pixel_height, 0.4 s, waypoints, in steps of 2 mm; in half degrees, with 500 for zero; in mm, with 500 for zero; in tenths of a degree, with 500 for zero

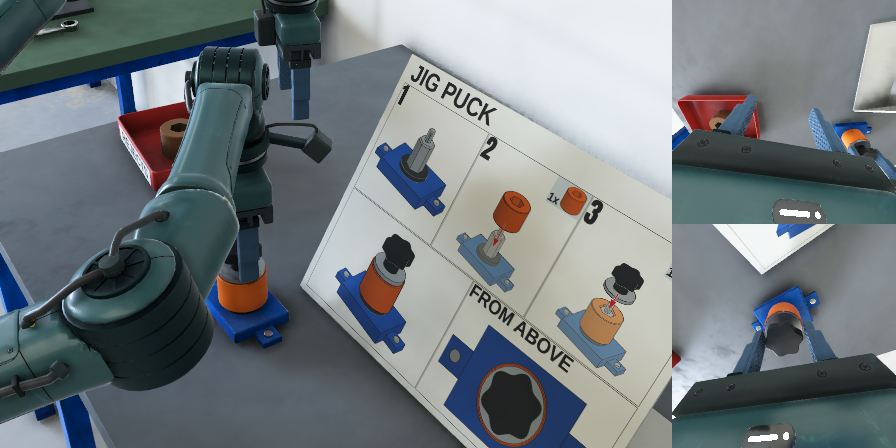R -94 583 749, 0 100 0, 32 0 -95, 53. L -46 520 1000, 0 100 0, 25 0 -97, 74. Base. Camera 1520, 1 59 81, 100 -2 0

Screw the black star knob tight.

R240252468499433500461 L293093500 B500500500
